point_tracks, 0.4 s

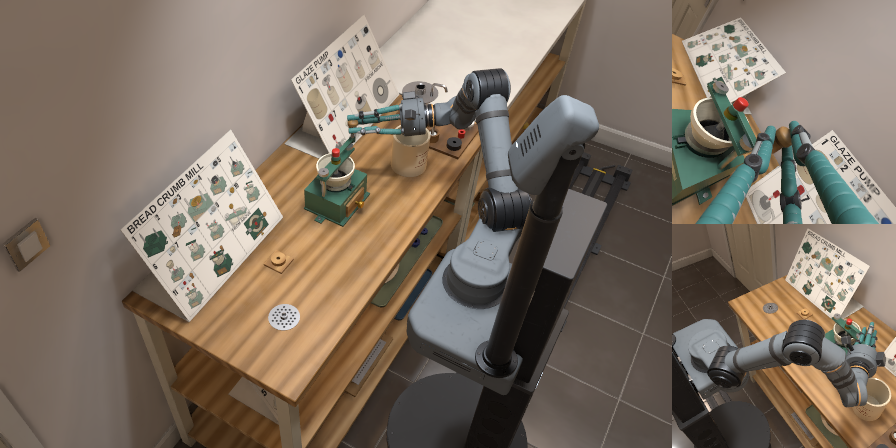R 47 -280 1876, -99 9 10, -13 -68 -72, 25. Base. Camera 1423, 0 -67 -74
0: (395.0, 118.1, 1.864)
1: (352.8, 129.0, 1.893)
2: (350.9, 116.1, 1.860)
base: (0.000, 0.000, 0.000)

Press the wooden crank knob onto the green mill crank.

0: (394.7, 120.9, 1.871)
1: (352.5, 130.3, 1.896)
2: (351.0, 120.3, 1.870)
